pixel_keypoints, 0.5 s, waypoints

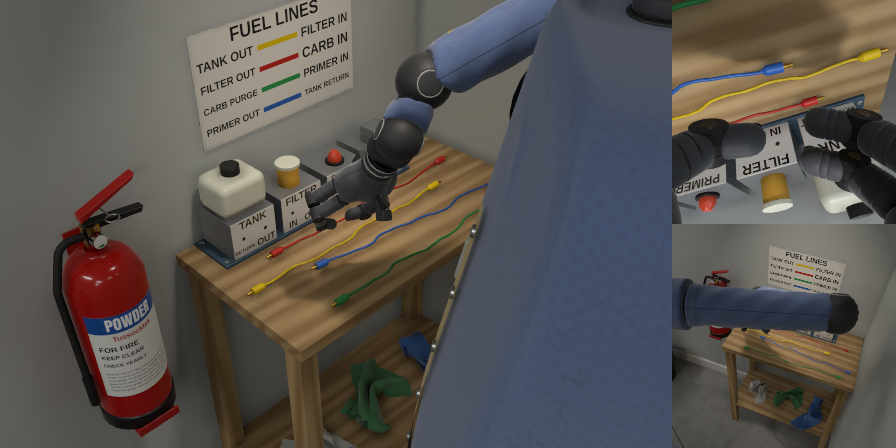R 4 -11 1358, -36 47 80, -89 9 -45, 24, tips 0 -24 159, 15 23 160, -15 23 160. Base. Camera 919, -4 -82 -57

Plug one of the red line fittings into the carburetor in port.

R581372589579436576559433588t500500500i500500500m500500500
